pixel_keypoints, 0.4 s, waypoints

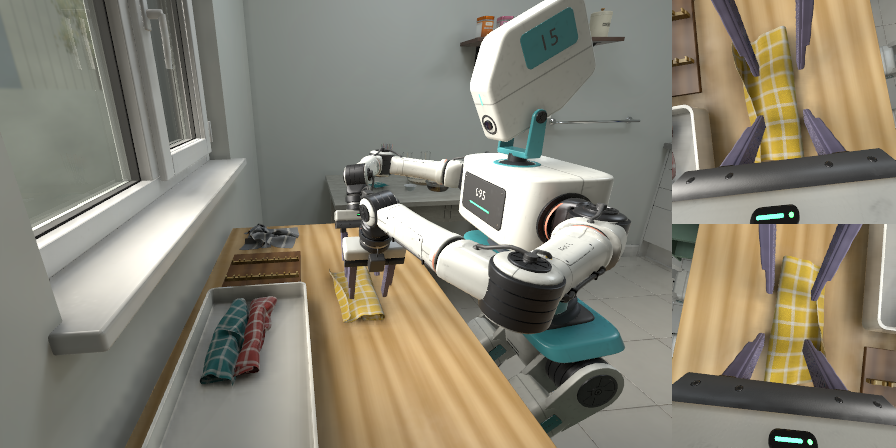R 70 127 955, 5 100 -3, -99 5 -9, 68. L 77 162 861, -2 74 67, 100 -5 9, 68. Base. Camera 485, -1 -94 -34

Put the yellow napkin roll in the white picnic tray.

R523512506 L535559507 B500500500
